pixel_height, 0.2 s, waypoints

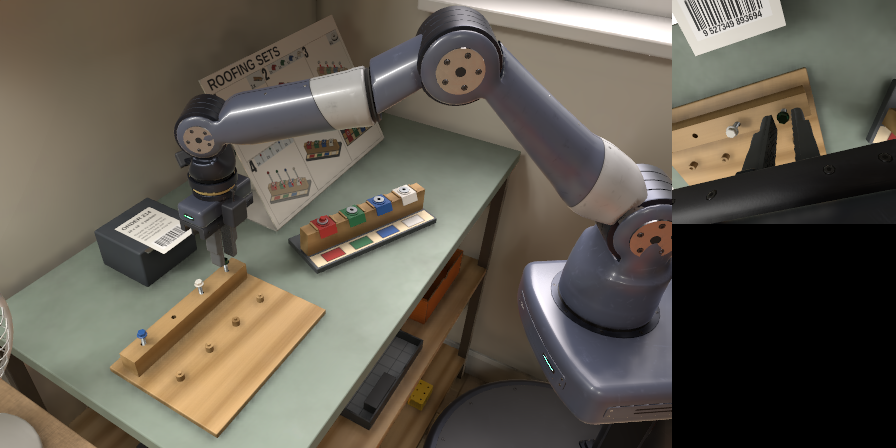R -169 594 691, 0 100 0, 53 0 85, 19. Base. Camera 672, 1 61 79, 100 -1 0

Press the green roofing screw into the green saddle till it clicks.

R223254075500500500500
